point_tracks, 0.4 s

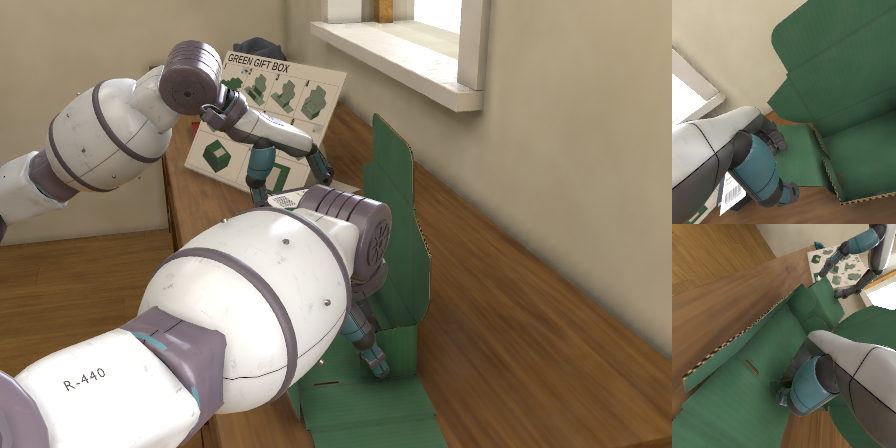R 49 173 911, 39 85 34, -21 -28 94, 0, tips 20 47 152, 25 65 154, 6 64 153. L -69 -27 1122, 9 90 42, -92 24 -31, 60, tips 22 -18 153, 29 -98 154, 5 -99 154. Base. Camera 535, -1 -93 -38
0: (336.5, 281.0, 0.870)
1: (375.5, 362.5, 0.902)
2: (371.4, 355.2, 0.920)
3: (0.020, 0.047, 0.152)
4: (0.025, 0.065, 0.154)
5: (0.006, 0.064, 0.153)
10: (281.6, 132.7, 1.071)
11: (267.1, 211.9, 1.109)
12: (314.7, 200.1, 1.134)
13: (0.022, -0.018, 0.153)
14: (0.029, -0.098, 0.154)
15: (0.005, -0.099, 0.154)
base: (0.000, 0.000, 0.000)

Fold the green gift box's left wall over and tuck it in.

0: (337.2, 283.4, 0.871)
1: (375.8, 364.9, 0.902)
2: (371.7, 357.6, 0.921)
3: (0.025, 0.075, 0.141)
4: (0.029, 0.045, 0.145)
5: (0.007, 0.057, 0.149)
10: (280.6, 141.1, 1.058)
11: (264.0, 219.5, 1.100)
12: (315.2, 212.3, 1.109)
13: (0.021, -0.018, 0.153)
15: (0.007, -0.097, 0.154)
